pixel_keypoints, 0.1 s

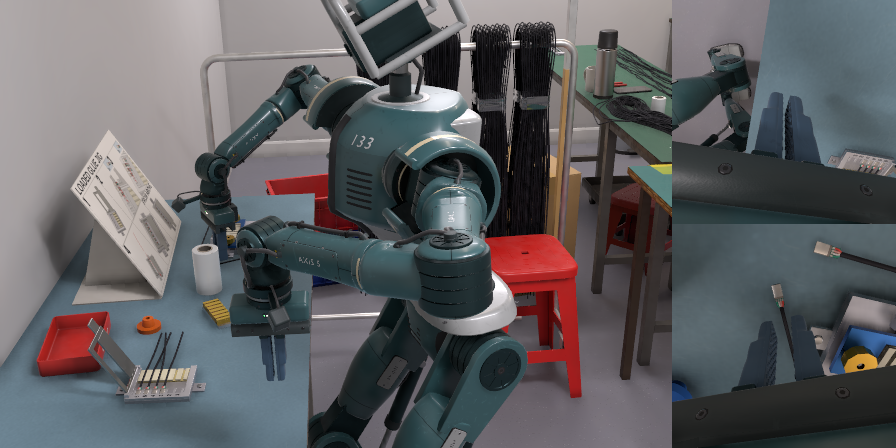R -266 68 1885, 4 92 39, -45 -33 83, 15. L -89 216 1200, 5 92 39, -100 5 1, 5. Base. Camera 1598, -4 -92 -39

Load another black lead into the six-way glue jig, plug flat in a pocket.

R380478503388554503383545503 L433610500429717500449716500 B500500500
